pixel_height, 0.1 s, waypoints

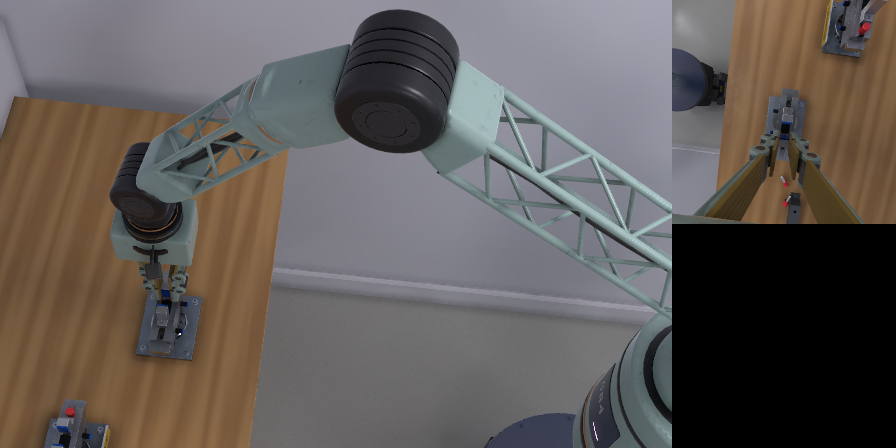R -194 1526 738, 0 100 0, -100 0 9, 17. Base. Camera 1645, 6 87 50, 100 -6 0

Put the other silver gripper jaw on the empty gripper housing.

R166286118500500499527 B500500500
